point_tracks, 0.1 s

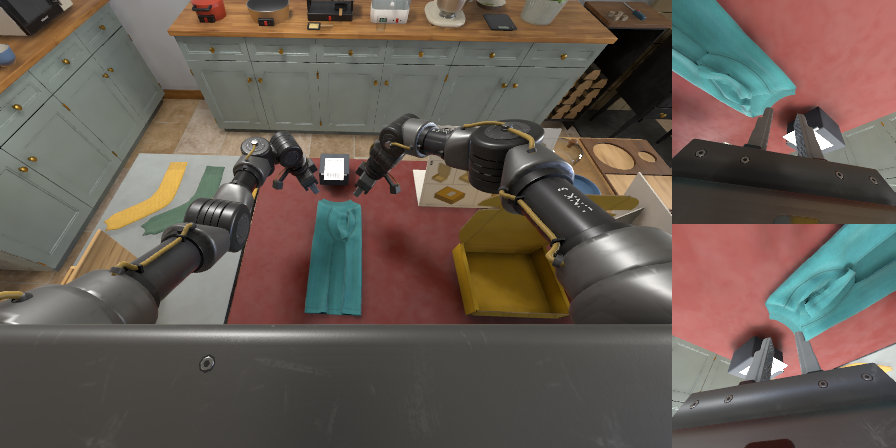R 82 -119 856, -27 34 90, -52 74 -43, 31. L -79 -130 864, 27 35 90, -49 -75 44, 31. Base. Head 0 60. Camera 825, 0 -50 -87
0: (373.1, 170.0, 0.748)
1: (362.4, 183.5, 0.867)
2: (355.4, 193.5, 0.845)
10: (298.1, 166.4, 0.756)
11: (308.8, 180.5, 0.875)
12: (315.4, 190.6, 0.852)
base: (0.000, 0.000, 0.000)
head: (0.000, 1.048)

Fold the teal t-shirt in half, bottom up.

0: (372.7, 171.9, 0.755)
1: (362.2, 185.0, 0.875)
2: (355.2, 195.0, 0.853)
10: (298.5, 168.2, 0.763)
11: (309.1, 182.0, 0.882)
12: (315.6, 192.0, 0.860)
head: (0.002, 1.048)
